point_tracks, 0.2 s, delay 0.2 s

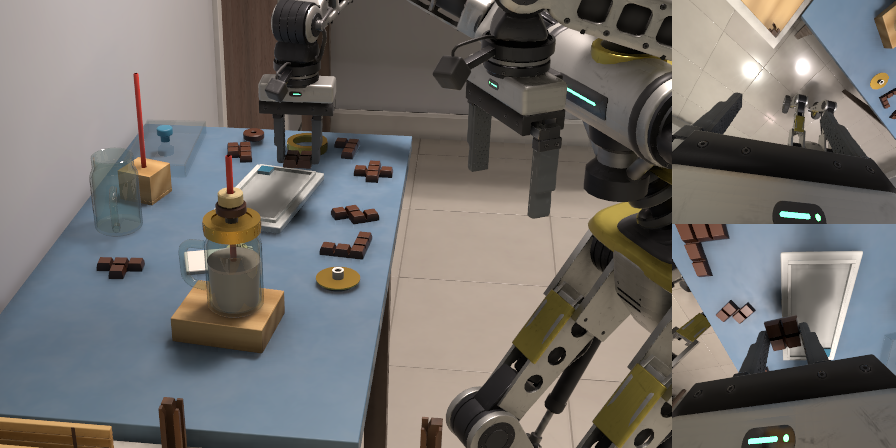R -58 -107 1685, 0 90 45, -99 -5 9, 42. L 174 -44 1112, 0 89 45, -38 -42 82, 110. Base. Camera 762, 0 -89 -45
0: (296.5, 79.0, 1.632)
1: (317.8, 154.3, 1.683)
2: (277.5, 152.6, 1.688)
10: (515.3, 66.9, 1.058)
11: (475.4, 156.2, 1.166)
12: (541.0, 206.0, 1.059)
base: (0.000, 0.000, 0.000)

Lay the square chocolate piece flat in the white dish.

0: (291.1, 85.7, 1.714)
1: (309.9, 158.5, 1.760)
2: (275.1, 154.2, 1.776)
10: (515.4, 66.9, 1.058)
11: (475.5, 156.3, 1.166)
12: (541.1, 205.9, 1.059)
